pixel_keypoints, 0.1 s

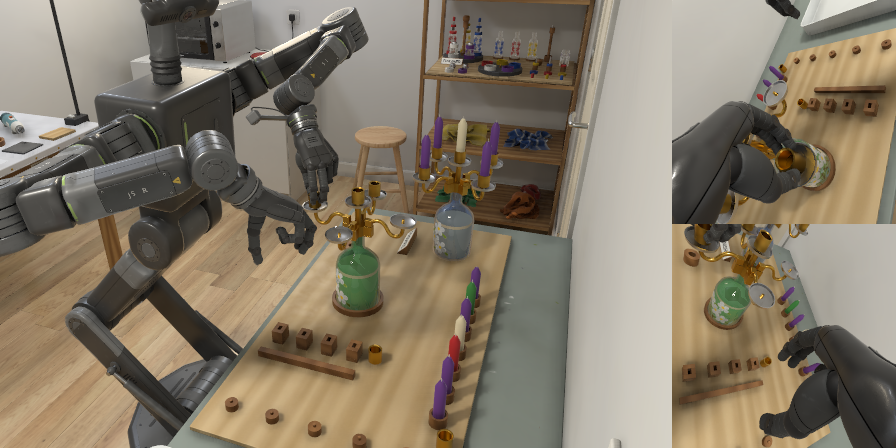R -97 46 1002, 1 88 47, 87 -24 43, 64, tips 15 7 125, 24 86 126, 6 86 126, -10 41 66, -21 39 60. L -48 -63 1257, 7 88 46, -42 -40 82, 19, tips 15 -30 124, 24 -64 125, 7 -65 125, -9 -41 57, -21 -40 52. Base. Camera 1571, -2 -88 -48

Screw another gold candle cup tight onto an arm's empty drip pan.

R439444500419549499466529501t500500500i500500500m500500500r500500500l500500500 L472377500477452496478458504t502482494i498509497m500509497r499499499l500500500 B500500500
